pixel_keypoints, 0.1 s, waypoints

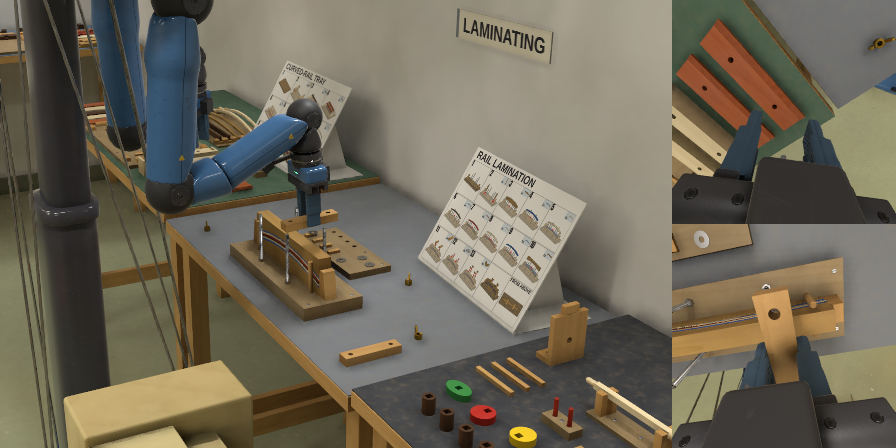R -56 -13 2117, 4 92 38, 48 32 -82, 27. L -362 -224 2618, 3 90 44, -40 42 -82, 44. Base. Camera 935, 1 -93 -36

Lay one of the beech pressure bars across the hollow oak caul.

R467411509467487504472491514 L358307500356378500369366500 B501499500
